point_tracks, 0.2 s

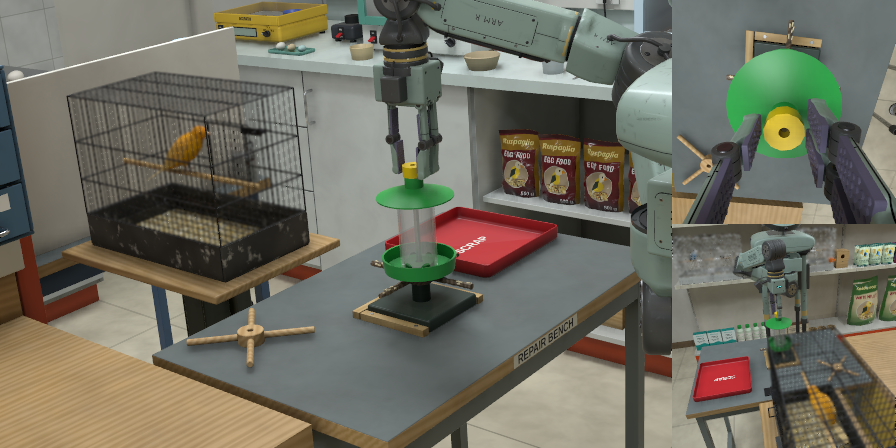R 112 -91 1636, 9 94 33, 81 13 -57, 37. Base. Camera 701, -9 -94 -33
0: (406.5, 80.3, 1.597)
1: (395.5, 159.1, 1.653)
2: (428.7, 162.8, 1.620)
base: (0.000, 0.000, 0.000)

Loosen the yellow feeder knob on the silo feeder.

0: (406.4, 80.3, 1.597)
1: (402.7, 156.8, 1.661)
2: (421.4, 165.3, 1.612)
